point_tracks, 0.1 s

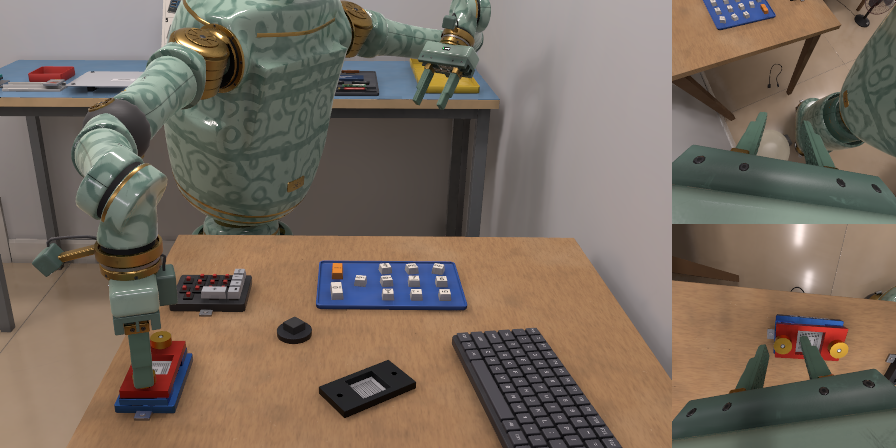R -221 158 819, -1 92 40, -30 -38 87, 44. L 192 -252 1467, -42 90 -15, -77 -26 58, 47. Base. Camera 531, 0 -92 -40
0: (130.3, 267.5, 0.771)
1: (142.6, 377.9, 0.791)
2: (139.2, 346.5, 0.847)
10: (452.2, 48.5, 1.485)
11: (415.4, 96.6, 1.486)
12: (443.3, 101.8, 1.447)
base: (0.000, 0.000, 0.000)

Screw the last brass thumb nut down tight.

0: (132.0, 277.8, 0.776)
1: (144.7, 387.4, 0.795)
2: (139.9, 356.1, 0.851)
10: (452.3, 48.5, 1.485)
11: (415.5, 96.6, 1.486)
12: (443.4, 101.8, 1.447)
